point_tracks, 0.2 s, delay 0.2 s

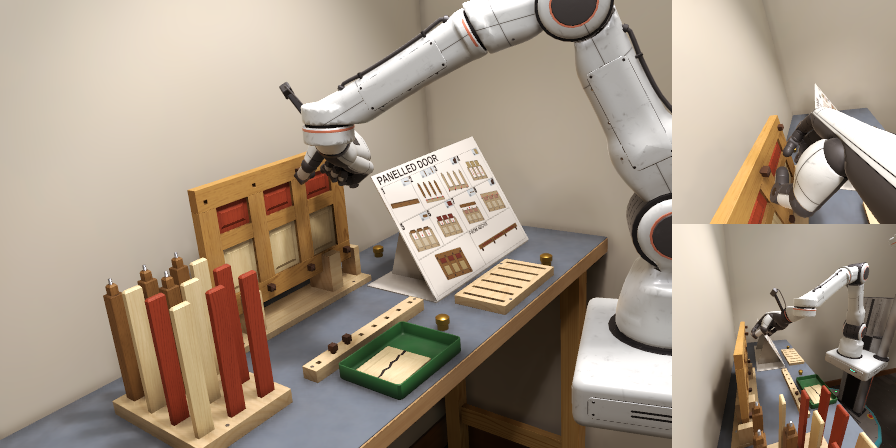R -43 -101 1384, -44 49 75, 71 -32 62, 9, tips 24 45 154, 25 89 157, 9 61 103, -14 56 90, -30 56 83. Base. Camera 610, -11 -95 -30
0: (340.3, 140.9, 1.294)
1: (309.4, 176.4, 1.375)
2: (319.7, 172.7, 1.393)
3: (0.024, 0.045, 0.154)
4: (0.025, 0.089, 0.157)
5: (0.009, 0.061, 0.103)
6: (-0.014, 0.056, 0.090)
7: (-0.030, 0.056, 0.083)
base: (0.000, 0.000, 0.000)

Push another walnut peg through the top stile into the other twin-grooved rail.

0: (336.5, 140.3, 1.303)
1: (306.3, 175.7, 1.384)
2: (316.5, 171.9, 1.402)
3: (0.024, 0.044, 0.154)
5: (0.008, 0.062, 0.105)
6: (-0.014, 0.057, 0.093)
7: (-0.030, 0.056, 0.084)
